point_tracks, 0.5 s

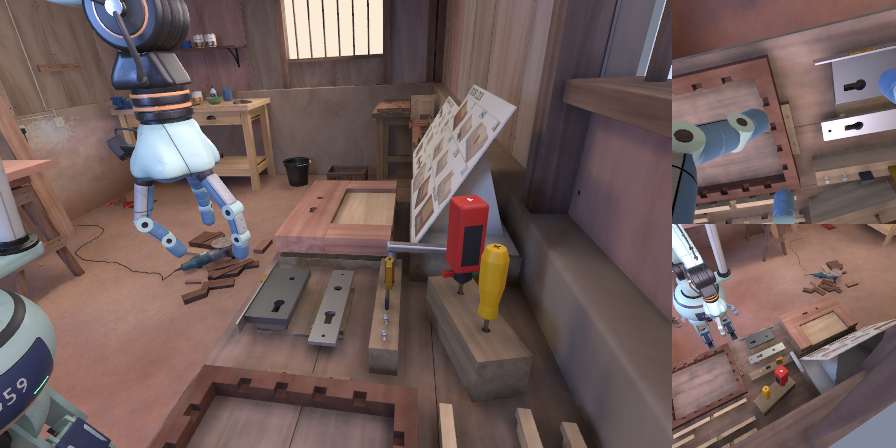R -177 21 462, 6 91 42, 80 -29 52, 94, tips 0 -21 147, 67 38 147, -58 34 147. Base. Camera 417, -6 -91 -42
0: (172.0, 144.9, 0.413)
1: (147.1, 254.5, 0.433)
2: (237.4, 225.9, 0.492)
3: (0.000, -0.021, 0.147)
4: (0.067, 0.038, 0.147)
5: (-0.058, 0.034, 0.147)
base: (0.000, 0.000, 0.000)

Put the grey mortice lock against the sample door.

0: (220.3, 163.2, 0.512)
1: (196.7, 245.8, 0.550)
2: (272.1, 232.7, 0.575)
3: (0.000, -0.021, 0.148)
